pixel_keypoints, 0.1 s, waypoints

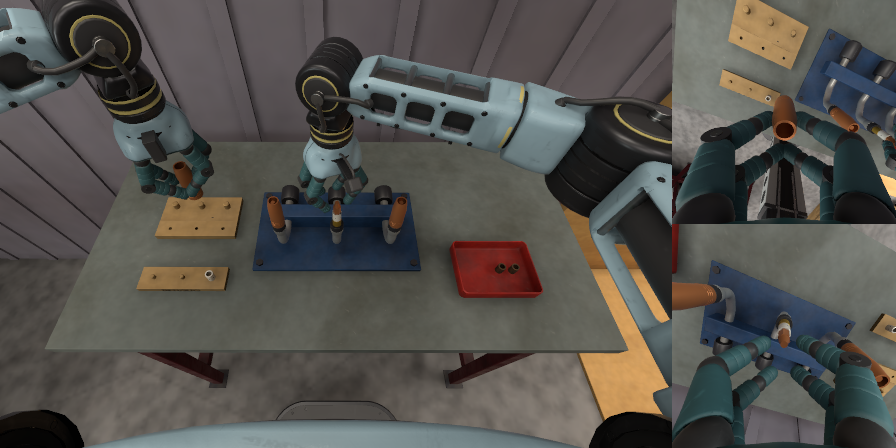R -6 -51 562, 0 55 84, -92 32 -21, 24, tips 18 -21 130, 19 20 131, -19 15 129, -19 -15 129. L -225 -61 482, 0 55 84, 92 -32 21, 16, tips 18 16 130, 19 -16 130, -19 -5 126, -19 5 126. Base. Head 0 57. Camera 634, 0 -55 -84

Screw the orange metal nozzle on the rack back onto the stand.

R539344425546425441517440437t501497501i500505500m500508501r500491502 L369340500403435497389442503t500471484i499543467m500528478r500471477 B500500500 E504499
